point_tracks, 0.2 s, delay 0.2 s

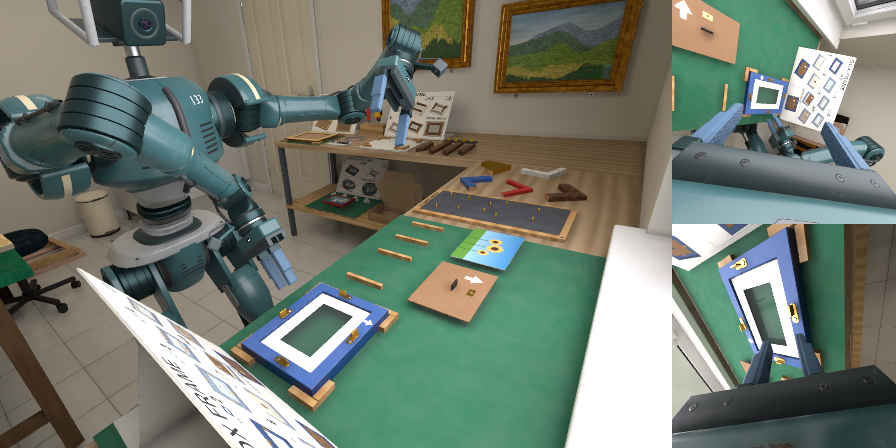R -104 115 718, 51 86 1, -59 34 73, 33. L 106 -199 702, -20 93 -30, -51 -36 -78, 110. Base. Camera 496, -9 -90 -42
0: (253.8, 228.9, 0.717)
1: (290.6, 276.4, 0.698)
2: (278.0, 282.3, 0.737)
10: (396.7, 74.7, 0.738)
11: (374.2, 103.1, 0.652)
12: (400.0, 140.9, 0.753)
base: (0.000, 0.000, 0.000)

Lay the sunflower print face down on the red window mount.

0: (246.7, 223.0, 0.680)
1: (282.8, 275.6, 0.656)
2: (276.8, 275.2, 0.719)
10: (407.9, 101.8, 0.764)
11: (415.5, 130.8, 0.661)
12: (403.7, 165.5, 0.783)
